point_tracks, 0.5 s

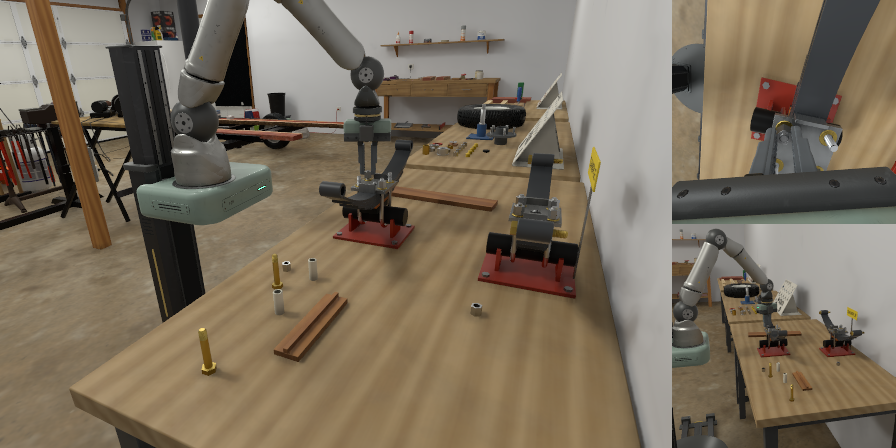R 80 -137 1035, 4 93 38, 99 2 -15, 16. Base. Camera 1216, -3 -93 -37
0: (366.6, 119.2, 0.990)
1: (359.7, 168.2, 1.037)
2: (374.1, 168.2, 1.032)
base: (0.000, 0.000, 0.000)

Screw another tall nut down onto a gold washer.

0: (366.4, 119.3, 0.989)
1: (365.3, 167.5, 1.042)
2: (368.9, 169.2, 1.025)
